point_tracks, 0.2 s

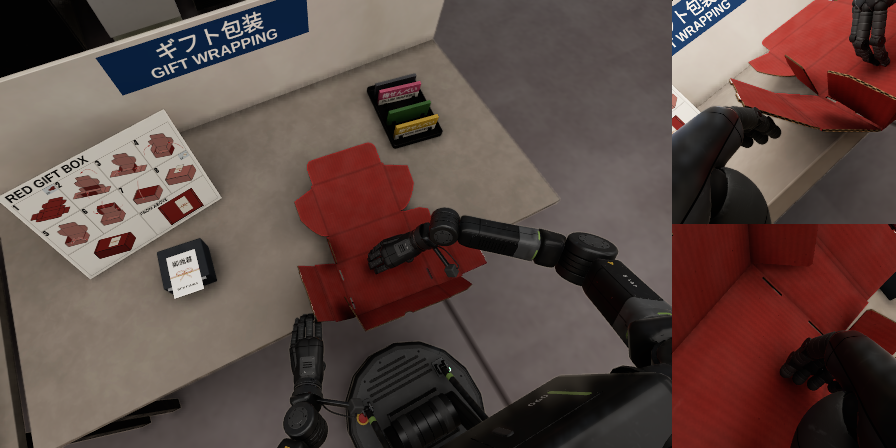R 154 112 1063, -5 30 95, -93 32 -15, 76, tips 15 0 124, 20 89 125, 4 92 125, -12 93 121, -28 94 107. L -43 297 939, 6 3 100, 10 99 -4, 96, tips 15 14 120, 20 -108 121, 4 -111 121, -13 -116 116, -28 -113 96. Base. Camera 1818, 1 -39 -92
0: (399.1, 253.4, 0.949)
1: (405.3, 257.3, 1.070)
2: (374.3, 268.8, 1.056)
3: (0.015, 0.000, 0.124)
4: (0.020, 0.089, 0.125)
5: (0.004, 0.092, 0.125)
6: (-0.012, 0.093, 0.121)
7: (-0.028, 0.094, 0.107)
10: (311.8, 358.4, 0.820)
11: (320.3, 366.1, 0.937)
12: (315.5, 319.1, 0.941)
13: (0.015, 0.014, 0.120)
14: (0.020, -0.108, 0.121)
15: (0.004, -0.111, 0.121)
16: (-0.013, -0.116, 0.116)
17: (-0.028, -0.113, 0.096)
base: (0.000, 0.000, 0.000)

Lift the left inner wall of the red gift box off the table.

0: (398.5, 256.1, 0.963)
1: (405.8, 259.2, 1.083)
2: (375.5, 270.7, 1.072)
3: (0.015, 0.003, 0.125)
4: (0.021, 0.091, 0.125)
5: (0.004, 0.091, 0.125)
7: (-0.027, 0.093, 0.108)
10: (314.0, 346.2, 0.808)
11: (323.1, 353.7, 0.926)
12: (321.8, 309.6, 0.929)
13: (0.016, -0.001, 0.124)
14: (0.020, -0.101, 0.123)
15: (0.004, -0.107, 0.122)
17: (-0.028, -0.113, 0.097)
